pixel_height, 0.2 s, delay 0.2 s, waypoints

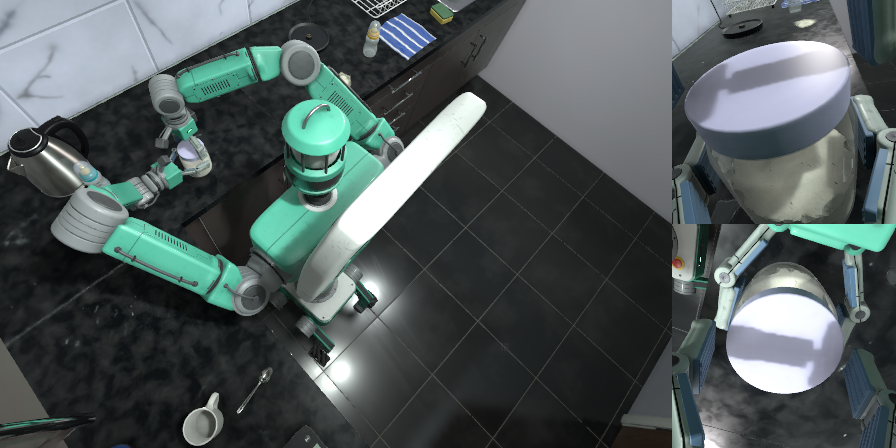R -348 948 651, 0 100 0, -81 0 58, 88. L -344 997 657, 62 18 77, 78 0 -63, 85. Base. Camera 1113, 9 91 40, 100 -10 0

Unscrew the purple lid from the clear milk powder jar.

R190147160500500500501 L195154117500500500490 B501500500
